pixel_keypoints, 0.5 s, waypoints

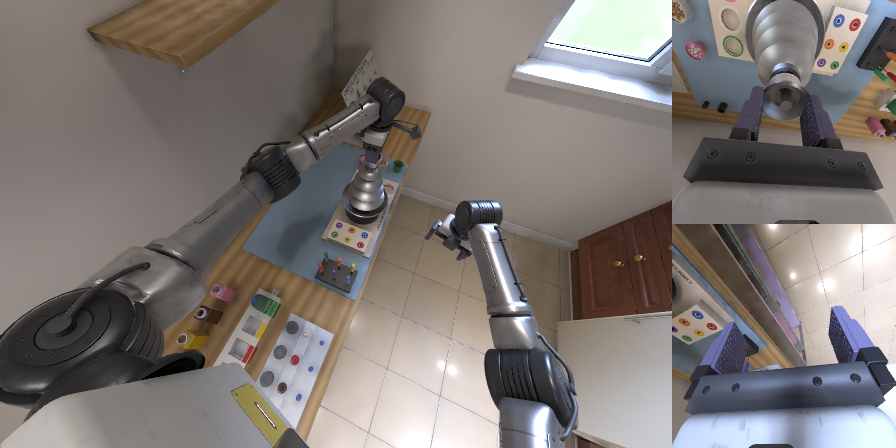R 335 61 683, 0 47 88, 77 57 -30, 94. L 118 -221 696, 0 47 88, -41 81 -43, 44. Base. Camera 1662, 0 -47 -88

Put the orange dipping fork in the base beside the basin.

R628502499591513499625546499 L544337481534398487540381481
